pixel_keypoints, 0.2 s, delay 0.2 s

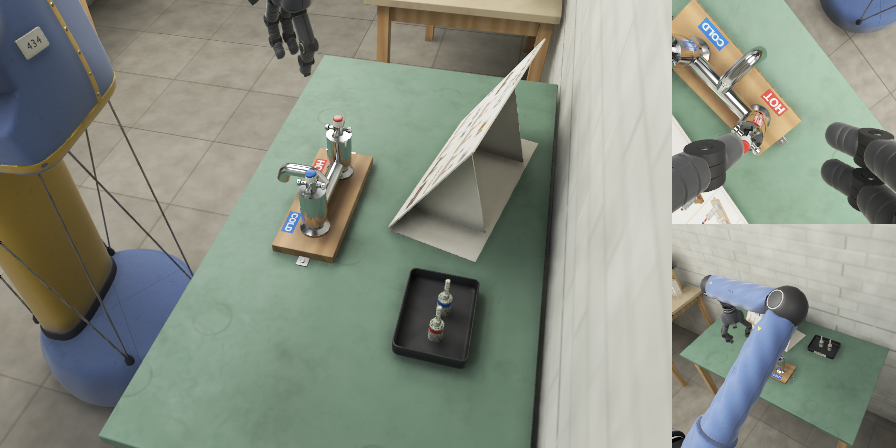R -79 -329 1143, 5 69 72, -48 -62 62, 60, tips 0 -42 177, 15 40 179, -15 40 178. Base. Camera 894, -3 -69 -72

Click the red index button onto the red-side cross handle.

R450156499466259497447231500t500500500i500500500m500500500 B500500500
